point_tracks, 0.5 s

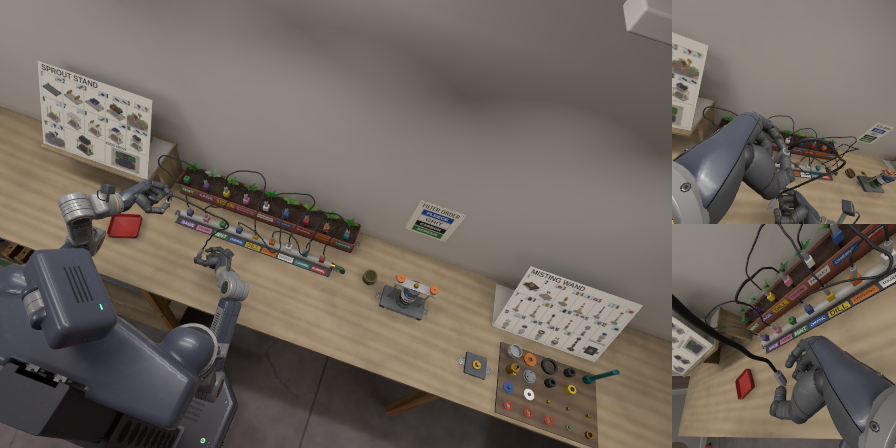R -463 100 1374, -94 -22 27, 34 -36 87, 18, tips 17 24 106, 17 70 108, 6 44 74, -10 40 66, -21 39 60. L -478 -59 1166, 76 38 53, -4 84 -54, 2, tips 18 -34 106, 19 -56 109, 6 -45 63, -10 -43 56, -22 -41 51. Base. Camera 1471, 15 -51 -85
0: (230.0, 260.8, 1.342)
1: (196.2, 254.6, 1.358)
2: (203.2, 249.9, 1.391)
3: (0.017, 0.024, 0.106)
4: (0.017, 0.070, 0.108)
5: (0.006, 0.044, 0.074)
6: (-0.010, 0.040, 0.066)
7: (-0.021, 0.039, 0.060)
10: (127.7, 184.9, 1.102)
11: (169.3, 205.8, 1.160)
12: (171.3, 199.7, 1.172)
13: (0.018, -0.034, 0.106)
14: (0.019, -0.056, 0.109)
15: (0.006, -0.045, 0.063)
16: (-0.010, -0.043, 0.056)
17: (-0.022, -0.041, 0.051)
base: (0.000, 0.000, 0.000)

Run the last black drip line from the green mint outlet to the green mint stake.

0: (227.9, 259.4, 1.342)
1: (194.5, 252.9, 1.360)
2: (200.4, 249.1, 1.388)
3: (0.017, 0.028, 0.106)
4: (0.018, 0.065, 0.108)
6: (-0.010, 0.040, 0.065)
10: (127.7, 184.9, 1.102)
11: (169.4, 205.5, 1.160)
12: (171.2, 199.9, 1.171)
13: (0.020, -0.051, 0.096)
14: (0.022, -0.039, 0.096)
15: (0.006, -0.044, 0.063)
16: (-0.011, -0.043, 0.056)
17: (-0.021, -0.041, 0.052)
